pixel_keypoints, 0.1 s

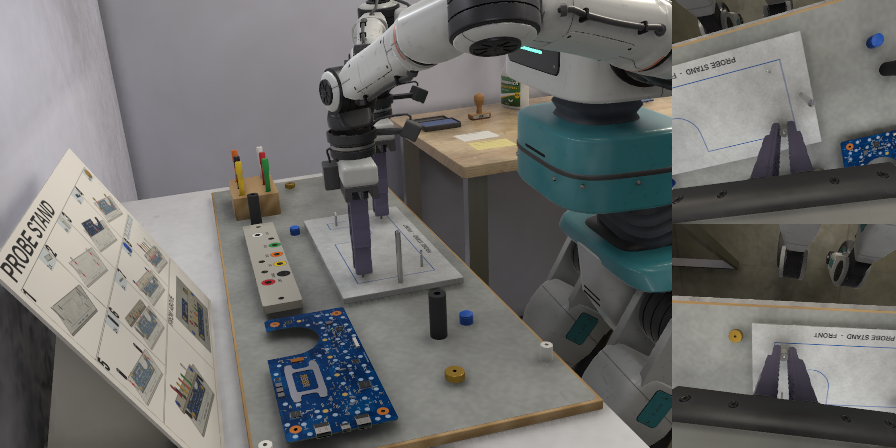R 81 -31 1242, 9 93 35, 11 34 -93, 12. L 39 57 1017, 9 93 35, 11 34 -93, 12. Base. Camera 461, -9 -93 -35

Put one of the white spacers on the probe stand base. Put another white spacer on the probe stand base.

R539381502543474497545479506 L519447502527564508525557496 B500500500
